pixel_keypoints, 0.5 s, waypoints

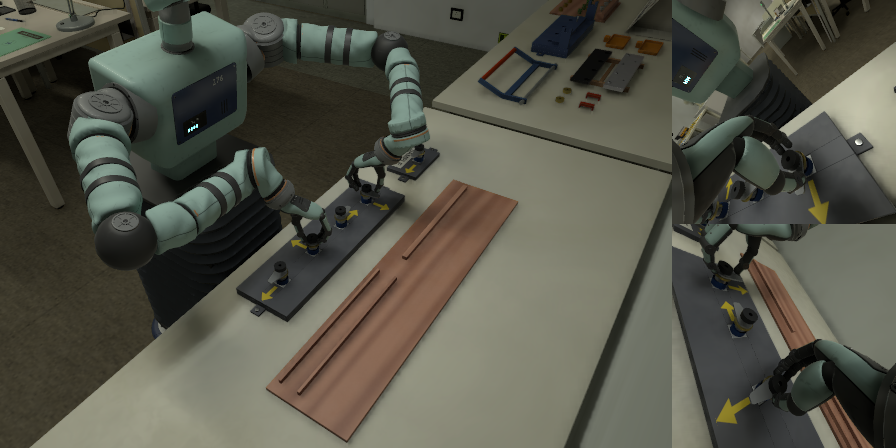R -51 27 1122, 5 76 65, 99 7 -16, 17, tips 5 26 103, 21 54 105, 5 56 105. L 74 -87 1247, 5 76 65, 93 20 -30, 34, tips 13 -16 104, 20 -62 105, 5 -63 105. Base. Camera 795, -5 -76 -65

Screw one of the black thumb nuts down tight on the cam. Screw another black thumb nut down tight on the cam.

R470448497463515497487516498t506489501i500509500m500505500 L530376498540445500520439497t500500500i500500500m500500500 B500500500
